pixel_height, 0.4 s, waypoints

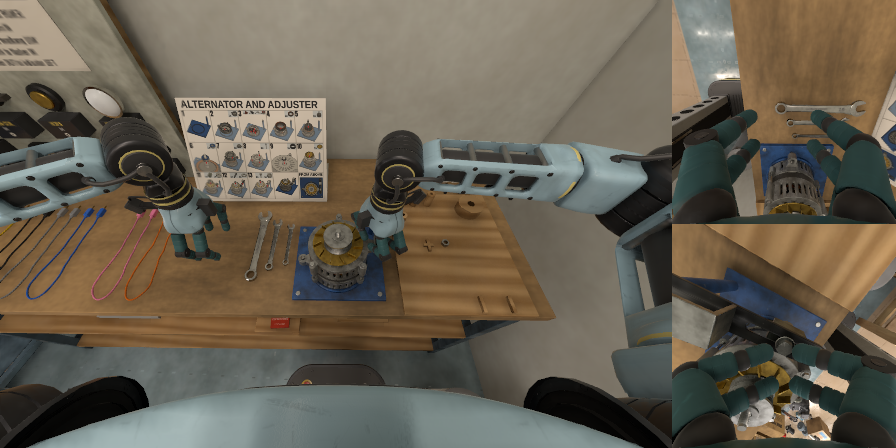R 84 443 265, -3 100 -2, 46 0 -89, 15, tips 19 -17 108, 19 15 108, -19 12 109, -19 -13 108. L -258 414 253, 0 100 0, 1 0 100, 55, tips 19 35 132, 19 -36 131, -19 -35 131, -19 35 131. Base. Head 0 54. Camera 577, 0 81 58, 100 0 0

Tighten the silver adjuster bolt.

R374243135500481500502t500500500i500502501m500504501r500497501 L211239163500500500499t500501500i500500500m500500500r500500500 B500500500 E500500
